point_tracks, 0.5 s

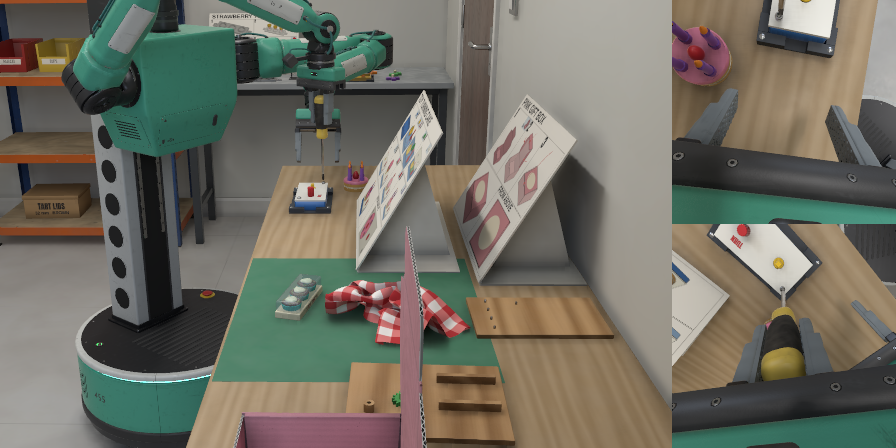R -34 -248 1872, 0 94 33, -78 -20 59, 29. L -46 -168 2007, -1 98 -18, -100 0 3, 85. Base. Camera 582, -1 -94 -34
0: (319.8, 65.8, 1.832)
1: (328.4, 118.7, 1.857)
2: (312.4, 116.1, 1.886)
10: (317.4, 110.5, 2.028)
11: (296.1, 156.2, 2.008)
12: (337.6, 156.3, 2.005)
base: (0.000, 0.000, 0.000)

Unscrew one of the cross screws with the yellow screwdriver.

0: (320.0, 69.8, 1.835)
1: (323.9, 121.9, 1.868)
2: (317.2, 120.7, 1.881)
10: (317.5, 110.6, 2.028)
11: (296.2, 156.4, 2.008)
12: (337.7, 156.4, 2.005)
